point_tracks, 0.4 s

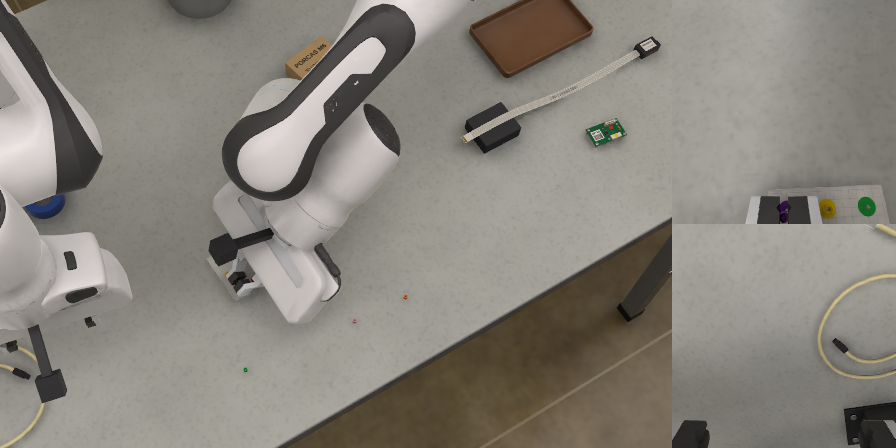R -319 117 1154, 2 46 89, -95 29 -13, 80. L -121 72 1316, -62 65 43, -54 -76 36, 4. Camera 1248, 2 -44 -90
0: (17.7, 284.9, 1.047)
1: (92.6, 314.6, 1.160)
2: (4.4, 342.3, 1.147)
10: (297.4, 218.0, 1.263)
11: (235.1, 272.2, 1.320)
12: (244.8, 287.0, 1.311)

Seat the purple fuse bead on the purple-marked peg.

0: (17.6, 284.9, 1.047)
1: (92.6, 314.6, 1.160)
2: (4.4, 342.3, 1.147)
10: (296.2, 219.5, 1.268)
11: (233.9, 273.1, 1.325)
12: (243.5, 288.1, 1.316)
